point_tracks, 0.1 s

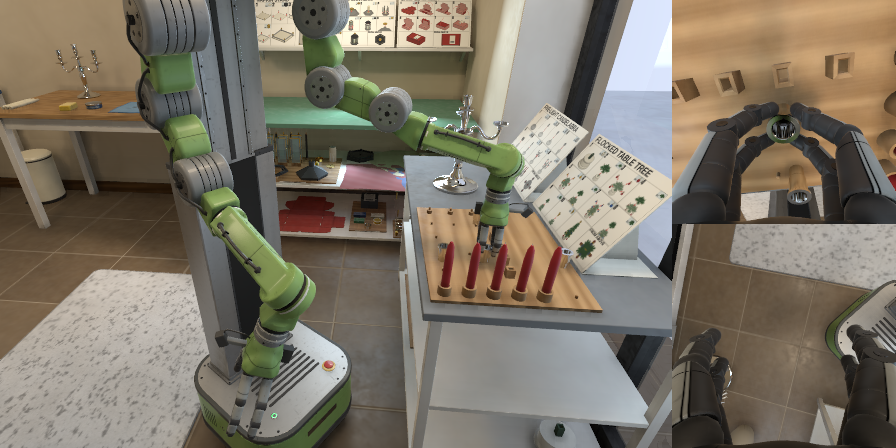R -175 331 774, -37 86 34, -14 -42 90, 126, tips 18 -74 147, 18 74 147, -18 74 147, -18 -74 147. L 414 67 1109, 1 87 49, -28 47 -84, 11, tips 19 13 147, 18 -13 147, -18 -16 147, -18 13 147. Base. Camera 1379, -1 -87 -49
0: (263.1, 347.9, 0.733)
1: (241.4, 428.5, 0.709)
2: (245.9, 367.2, 0.840)
3: (0.018, -0.074, 0.147)
4: (0.018, 0.074, 0.147)
5: (-0.018, 0.074, 0.147)
6: (-0.018, -0.074, 0.147)
10: (493.7, 208.5, 1.051)
11: (485.9, 250.3, 1.096)
12: (485.5, 244.5, 1.122)
13: (0.019, 0.013, 0.147)
14: (0.018, -0.013, 0.147)
15: (-0.018, -0.016, 0.147)
16: (-0.018, 0.013, 0.147)
base: (0.000, 0.000, 0.000)

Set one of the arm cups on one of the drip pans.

0: (263.2, 347.8, 0.734)
1: (241.4, 428.5, 0.709)
2: (245.9, 367.3, 0.840)
10: (493.7, 208.6, 1.051)
11: (485.8, 249.3, 1.101)
12: (485.5, 245.5, 1.118)
13: (0.019, 0.000, 0.143)
14: (0.018, -0.001, 0.142)
15: (-0.018, -0.001, 0.142)
16: (-0.018, 0.002, 0.142)
